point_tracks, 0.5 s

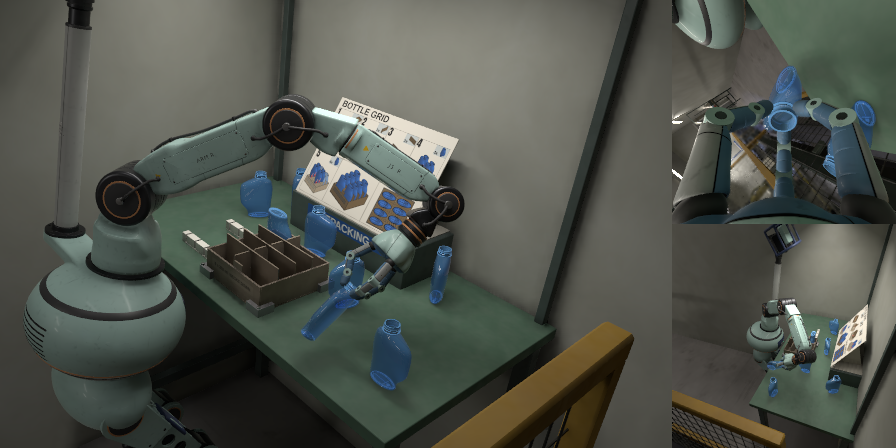R 36 133 1250, -72 69 0, 66 69 -29, 26, tips 0 -23 146, 18 10 146, -18 11 146. Base. Camera 805, 10 -90 -43
0: (395.5, 247.3, 1.250)
1: (345.3, 280.0, 1.257)
2: (360.6, 296.5, 1.243)
3: (0.000, -0.023, 0.146)
4: (0.018, 0.010, 0.146)
5: (-0.018, 0.011, 0.146)
base: (0.000, 0.000, 0.000)

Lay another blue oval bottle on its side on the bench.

0: (382.4, 272.0, 1.281)
1: (333.6, 300.6, 1.245)
2: (340.0, 311.8, 1.260)
3: (0.000, -0.015, 0.143)
4: (0.009, 0.005, 0.142)
5: (-0.009, 0.005, 0.141)
